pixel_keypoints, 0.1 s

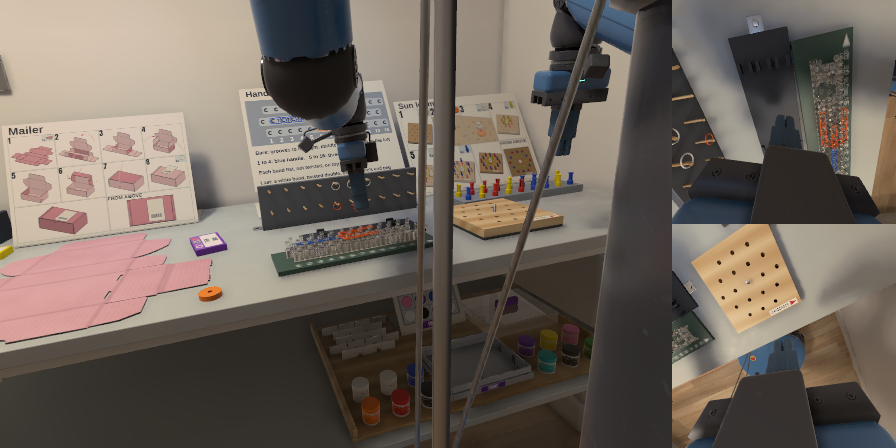R 380 -131 638, 8 91 42, 100 -7 -4, 2. L 51 -43 753, 18 95 27, -9 29 -95, 1. Base. Camera 250, -8 -96 -28

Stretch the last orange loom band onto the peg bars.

R733271500713385500729383500 L511377482524470477524466486 B500500500
